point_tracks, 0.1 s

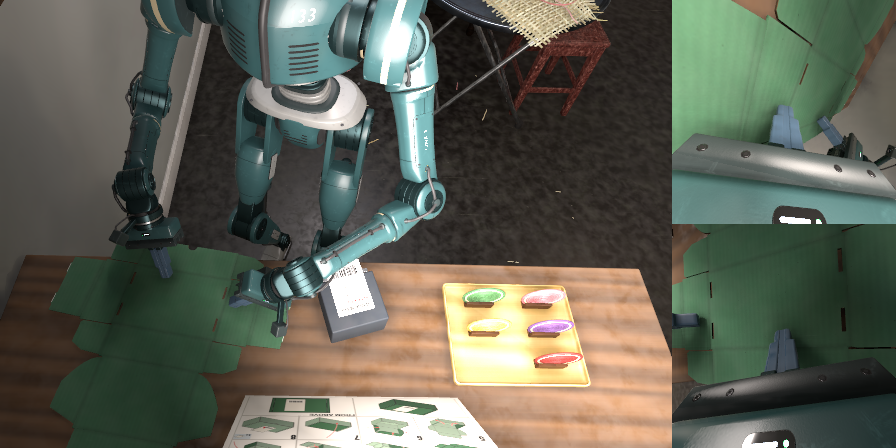R -375 104 988, 12 88 46, -99 7 13, 0. L -215 166 961, -74 32 59, -67 -40 -62, 0. Base. Camera 939, 5 -51 -86
0: (148.0, 222.3, 0.933)
1: (169.2, 270.0, 0.987)
2: (160.7, 270.5, 0.989)
10: (271.2, 287.0, 0.890)
11: (231.0, 299.0, 0.955)
12: (238.5, 301.7, 0.967)
base: (0.000, 0.000, 0.000)

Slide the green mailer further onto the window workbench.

0: (135.6, 220.9, 0.940)
1: (158.9, 267.3, 0.996)
2: (150.4, 268.2, 0.998)
10: (260.5, 278.4, 0.903)
11: (221.5, 292.2, 0.967)
12: (229.1, 294.7, 0.980)
